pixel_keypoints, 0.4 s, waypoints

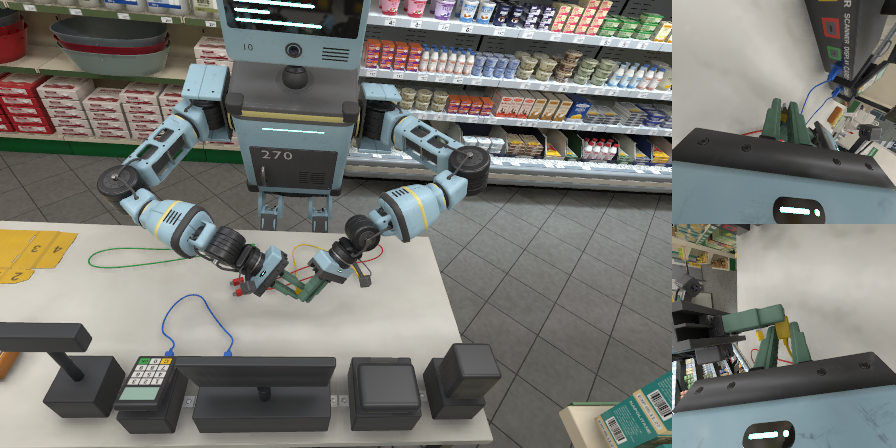R -95 164 877, 74 55 40, -64 75 15, 18. L -73 176 865, -65 75 15, -52 -29 -80, 11. Base. Camera 1665, 9 -73 -68

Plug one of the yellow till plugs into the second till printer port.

R421561500464593501458601498 L501552500463604489476608511
